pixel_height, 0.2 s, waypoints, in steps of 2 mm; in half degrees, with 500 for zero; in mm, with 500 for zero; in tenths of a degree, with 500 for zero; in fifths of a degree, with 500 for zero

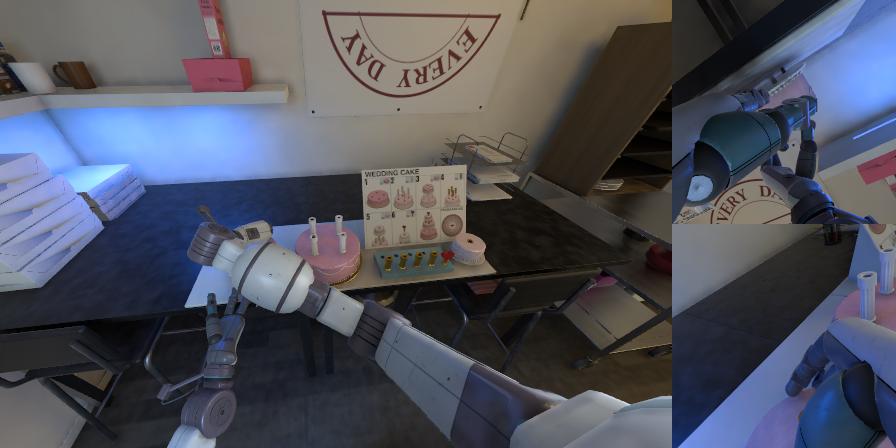R -290 511 597, -39 71 58, 86 5 51, 49, tips 21 11 153, 21 105 155, 9 55 93. L -291 492 359, -2 -84 54, -5 -54 -84, 59, tips 89 -108 107, 47 -179 117, 8 -196 116. Base. Head -18 37. Camera 1473, 0 61 79, 100 0 0

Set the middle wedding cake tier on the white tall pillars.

R253238476500500500501t500499500i500500500m500500500 L223289492502499500498t500501500i500499498m501506509 B500500500 E500500
